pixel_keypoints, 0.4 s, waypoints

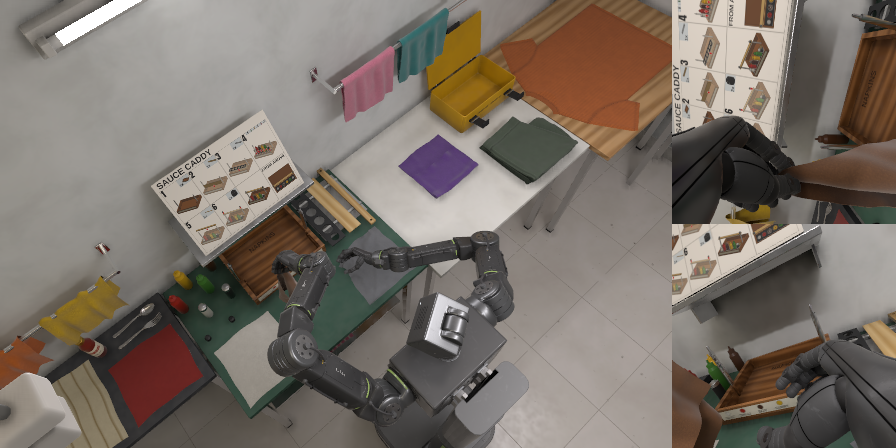R 26 148 1756, -78 59 21, -47 -77 42, 37, tips 13 16 104, 18 65 106, 3 66 105, -10 65 102, -23 67 92. L -169 146 1553, -50 59 63, 48 80 -37, 0, tips 14 -38 105, 19 -45 106, 4 -38 105, -10 -38 103, -24 -40 92. Base. Camera 1821, -10 -48 -87

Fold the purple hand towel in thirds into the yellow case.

R524527502503568499495553496t500499500i500499500m500498500r500500500l500500500 L465542496448574499445561502t501482492i498511496m500504498 B500500500
